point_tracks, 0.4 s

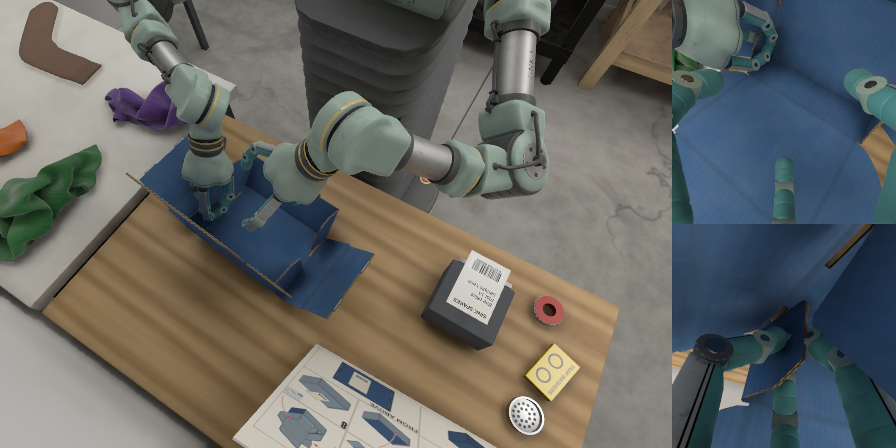R -259 -26 782, -16 75 65, 84 45 -31, 0, tips 0 -6 144, 2 7 146, -7 5 146. L -119 -48 626, -58 25 78, 81 10 58, 100, tips 0 58 147, 50 -29 147, -51 -29 146. Base. Camera 731, -1 -43 -90
0: (206.8, 161.7, 0.704)
1: (207.1, 208.6, 0.785)
2: (214.2, 212.8, 0.779)
3: (0.000, -0.006, 0.144)
4: (0.002, 0.007, 0.146)
5: (-0.007, 0.005, 0.146)
10: (300.4, 168.4, 0.533)
11: (295.2, 199.1, 0.661)
12: (228.6, 188.9, 0.591)
13: (0.000, 0.058, 0.147)
14: (0.050, -0.029, 0.147)
15: (-0.051, -0.029, 0.146)
base: (0.000, 0.000, 0.000)

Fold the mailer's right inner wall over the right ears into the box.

0: (208.6, 164.6, 0.713)
1: (202.6, 206.0, 0.801)
2: (223.4, 218.4, 0.783)
3: (0.000, 0.019, 0.126)
4: (-0.030, -0.017, 0.112)
5: (0.027, -0.015, 0.114)
10: (347.4, 194.7, 0.559)
11: (322.4, 197.4, 0.687)
12: (267.3, 199.0, 0.602)
14: (0.050, -0.029, 0.146)
15: (-0.050, -0.029, 0.146)
